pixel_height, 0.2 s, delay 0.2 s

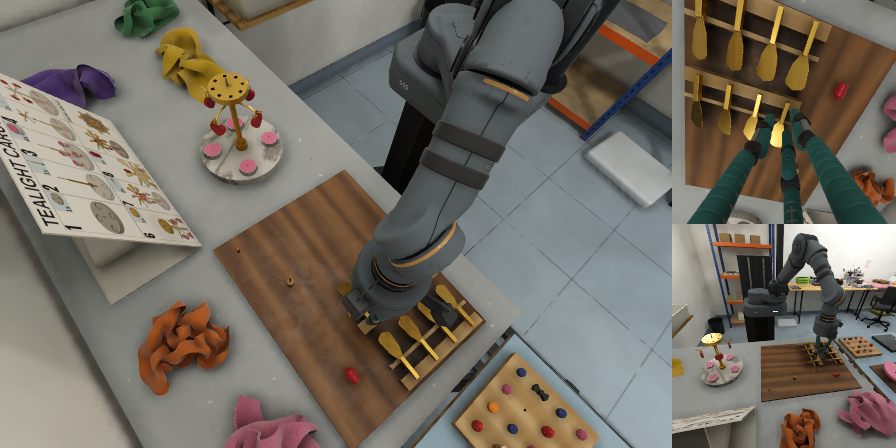R 108 624 156, -1 100 -1, 15 -1 -99, 28. Base. Camera 700, 7 89 45, 100 -8 0

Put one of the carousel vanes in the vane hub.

R364309063499501501500 B500500500
